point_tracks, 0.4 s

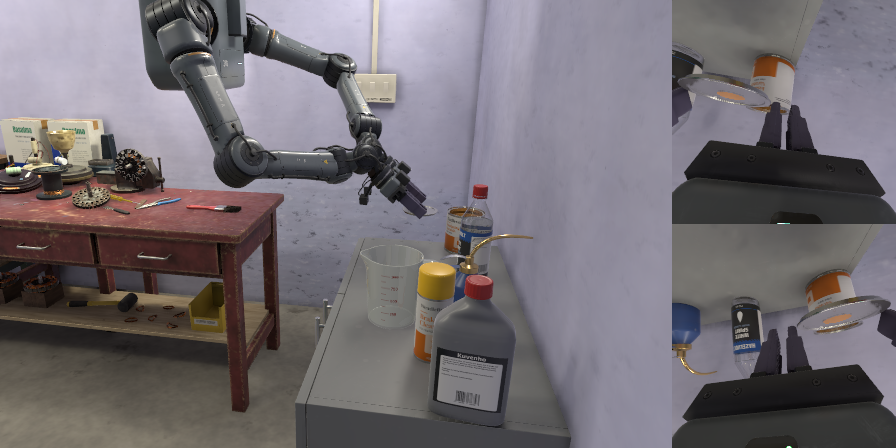R 226 -34 1302, 75 66 7, 18 -30 93, 13. L 249 -77 1431, 76 65 9, 16 -32 93, 13. Base. Camera 520, 1 -95 -32
0: (386.3, 180.3, 1.294)
1: (419.2, 212.0, 1.286)
2: (419.5, 208.5, 1.318)
10: (389.0, 170.2, 1.420)
11: (419.4, 195.4, 1.446)
12: (419.4, 198.5, 1.415)
base: (0.000, 0.000, 0.000)

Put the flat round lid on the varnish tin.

0: (411.3, 170.5, 1.299)
1: (444.3, 201.9, 1.292)
2: (443.9, 198.5, 1.324)
10: (412.1, 161.4, 1.420)
11: (442.1, 186.9, 1.446)
12: (442.5, 189.7, 1.414)
